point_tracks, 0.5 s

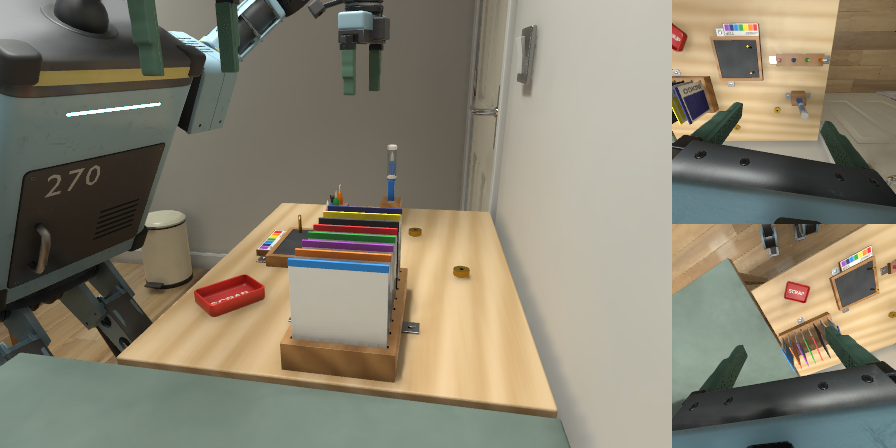R -151 -173 499, 1 94 33, 42 -31 85, 110. L 49 -251 850, 2 94 33, 42 -31 85, 110. Base. Camera 320, -2 -94 -33
0: (179.7, -67.5, 0.459)
1: (147.1, 62.2, 0.443)
2: (231.0, 60.8, 0.554)
10: (362.1, 13.4, 0.810)
11: (374.3, 83.5, 0.905)
12: (347.6, 87.3, 0.795)
base: (0.000, 0.000, 0.000)

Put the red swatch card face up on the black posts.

0: (177.6, -68.3, 0.461)
1: (145.4, 60.8, 0.445)
2: (229.4, 59.7, 0.556)
10: (360.7, 13.0, 0.812)
11: (373.2, 82.9, 0.907)
12: (346.3, 86.7, 0.796)
base: (0.018, -0.007, 0.021)
